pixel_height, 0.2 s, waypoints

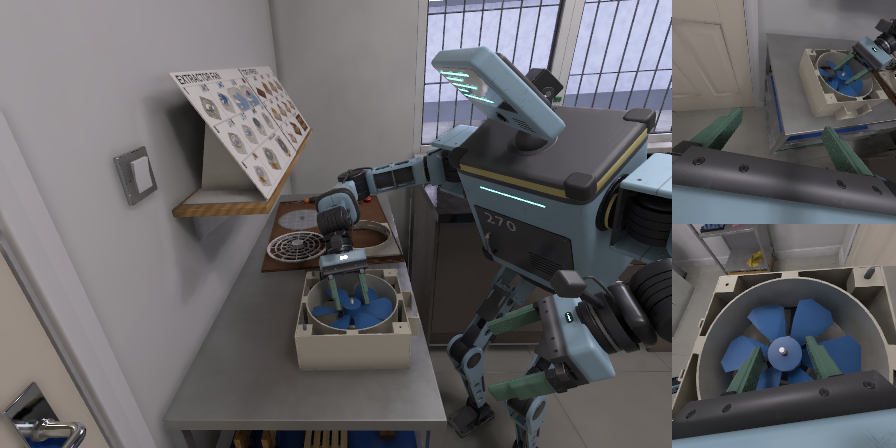R 8 520 651, 17 72 -67, -97 1 -24, 59. L 208 387 353, -71 64 28, 36 -1 93, 110. Base. Camera 606, -3 43 90, 100 6 0

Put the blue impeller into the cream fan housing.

R351302087500500500504 L499354219500500500500 B500500500
